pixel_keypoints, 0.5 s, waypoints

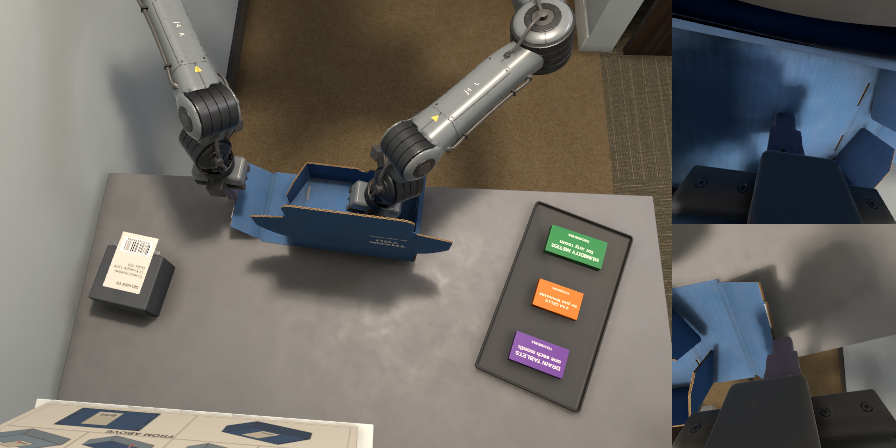R -212 -68 1148, 5 34 94, -99 -13 10, 0. L 43 -17 1164, -32 27 91, -94 -23 -26, 0. Base. Camera 1903, -6 -34 -94

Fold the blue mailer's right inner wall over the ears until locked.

R371418526391454523382453523 L542461510514487508526490510
